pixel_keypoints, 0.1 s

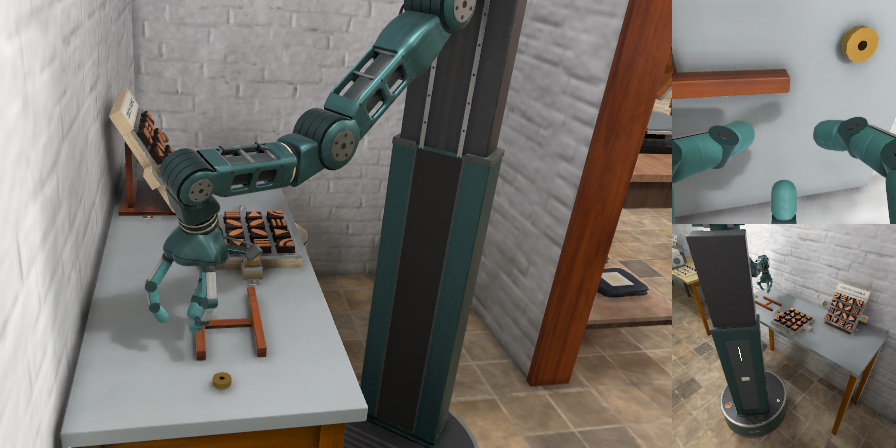R -243 147 989, -22 96 17, -24 12 -96, 47, tips 0 -32 152, 27 16 153, -27 16 152. Base. Camera 637, 9 -91 -41

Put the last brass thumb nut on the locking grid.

R363533489363633491337649488t500500500i501500500m499500499 B500500500
